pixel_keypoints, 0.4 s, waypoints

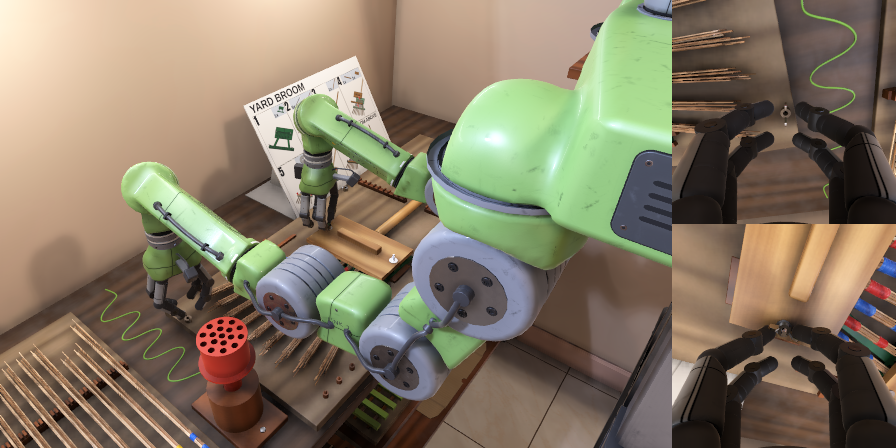R -35 -10 1148, 2 80 60, -33 57 -75, 15, tips 18 -15 147, 18 16 147, -18 15 146, -18 -15 147. L -279 146 946, 3 80 59, -79 38 -47, 20, tips 18 18 146, 18 -18 147, -18 -18 147, -18 17 146. Base. Camera 748, -2 -80 -60

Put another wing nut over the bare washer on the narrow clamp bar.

R482424500485489495482496505t501503498i500496499m500500500r500500500 L337549507342628509359615507t500500500i500500500m500500500r500500500 B500500500
